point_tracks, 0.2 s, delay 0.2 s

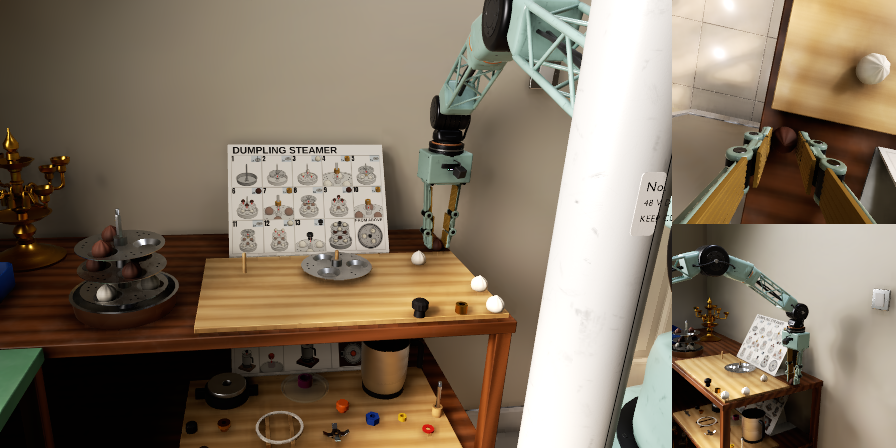R 276 38 1499, -3 94 33, -97 4 -22, 36. Camera 546, 3 -95 -32
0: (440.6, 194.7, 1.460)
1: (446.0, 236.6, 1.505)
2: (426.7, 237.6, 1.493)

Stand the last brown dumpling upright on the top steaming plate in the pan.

0: (441.7, 182.2, 1.450)
1: (446.2, 224.9, 1.494)
2: (428.8, 225.7, 1.482)
